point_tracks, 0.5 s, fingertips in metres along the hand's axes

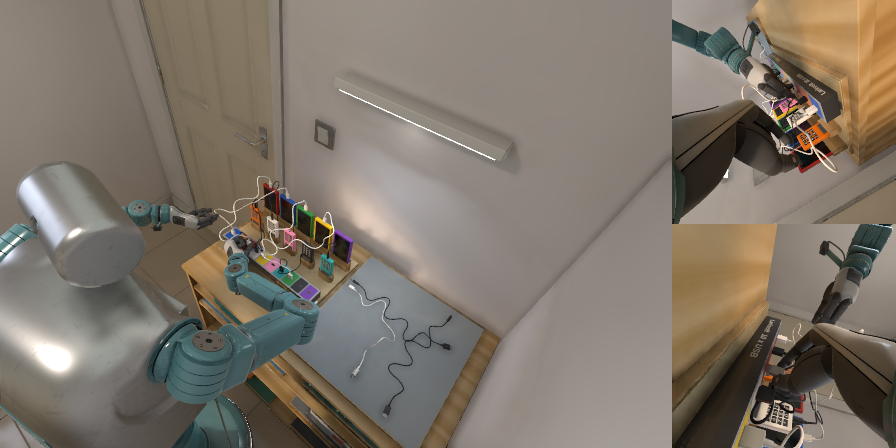R -314 70 1255, 38 -23 90, -81 -55 20, 3, tips 12 36 124, 15 61 126, 7 45 63. L -445 -38 1258, 59 -34 73, -77 -50 39, 11, tips 15 -29 125, 15 -65 125, 7 -43 74. Base. Camera 1843, 9 -70 -71
0: (225.1, 252.7, 1.147)
1: (249.7, 244.2, 1.252)
2: (244.9, 240.7, 1.257)
3 thumb: (0.012, 0.036, 0.124)
4 index: (0.015, 0.061, 0.126)
5 middle: (0.007, 0.045, 0.063)
10: (180.3, 224.1, 1.171)
11: (208.1, 210.4, 1.264)
12: (213.6, 214.6, 1.252)
13 thumb: (0.015, -0.029, 0.125)
14 index: (0.015, -0.065, 0.125)
15 middle: (0.007, -0.043, 0.074)
base: (0.000, 0.000, 0.000)

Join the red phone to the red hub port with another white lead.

0: (220.9, 250.6, 1.151)
1: (248.4, 244.4, 1.252)
2: (244.7, 240.9, 1.258)
3 thumb: (0.016, 0.052, 0.119)
4 index: (0.019, 0.044, 0.120)
5 middle: (0.006, 0.045, 0.063)
10: (180.2, 224.1, 1.171)
11: (208.1, 210.4, 1.264)
12: (213.5, 214.6, 1.252)
14 index: (0.015, -0.066, 0.125)
